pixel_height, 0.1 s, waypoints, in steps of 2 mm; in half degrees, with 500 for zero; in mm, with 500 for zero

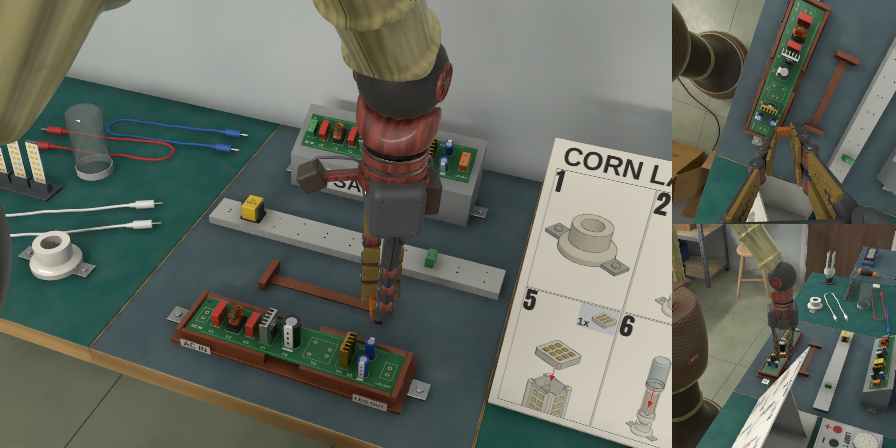R 65 565 573, 0 100 2, -7 -2 100, 21. Camera 1520, 1 63 78, 100 -2 0

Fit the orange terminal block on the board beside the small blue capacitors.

R393324473499543501496
